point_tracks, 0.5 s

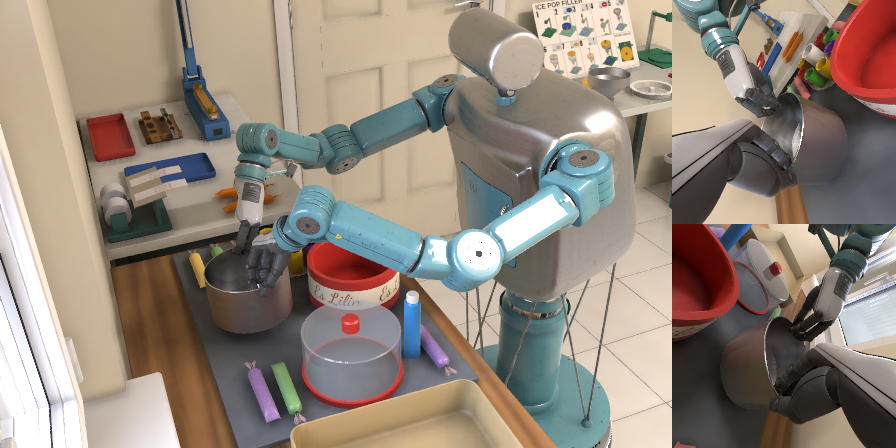R -191 48 1485, -30 84 46, 9 51 -86, 0, tips 15 39 124, 23 51 125, 5 54 125. L -135 119 1358, -23 92 31, 60 38 -70, 0, tips 14 -42 124, 21 -53 124, 5 -56 126. Base. Camera 928, -4 -86 -51
0: (255.0, 196.0, 1.429)
1: (240.5, 244.1, 1.493)
2: (240.4, 249.4, 1.476)
3: (0.015, 0.039, 0.124)
4: (0.023, 0.051, 0.125)
5: (0.005, 0.054, 0.125)
10: (275.4, 227.5, 1.321)
11: (265.0, 289.7, 1.351)
12: (259.2, 284.9, 1.365)
13: (0.014, -0.042, 0.124)
14: (0.021, -0.053, 0.124)
15: (0.005, -0.056, 0.126)
base: (0.000, 0.000, 0.000)

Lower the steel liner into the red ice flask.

0: (283.5, 153.2, 1.407)
1: (267.4, 203.7, 1.471)
2: (267.5, 208.6, 1.454)
3: (0.021, 0.075, 0.104)
4: (0.019, 0.028, 0.113)
5: (0.005, 0.041, 0.119)
10: (306.0, 182.0, 1.301)
11: (295.0, 246.3, 1.331)
12: (288.8, 242.0, 1.345)
13: (0.021, -0.078, 0.103)
14: (0.019, -0.032, 0.113)
15: (0.005, -0.042, 0.118)
